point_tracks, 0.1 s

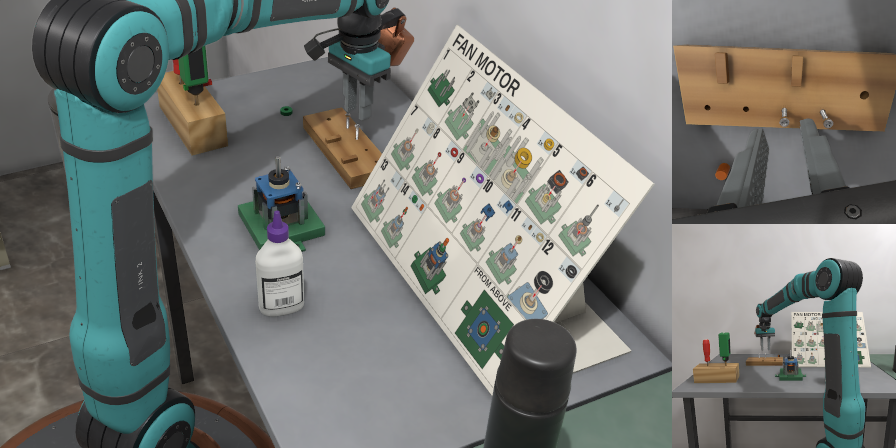R 38 -204 1536, -1 78 62, -63 -48 60, 28. Camera 889, 0 -78 -62
0: (358.3, 44.8, 1.462)
1: (365.6, 112.5, 1.522)
2: (347.9, 101.6, 1.550)

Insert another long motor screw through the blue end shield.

0: (357.8, 49.0, 1.467)
1: (365.3, 116.3, 1.528)
2: (347.7, 105.3, 1.556)
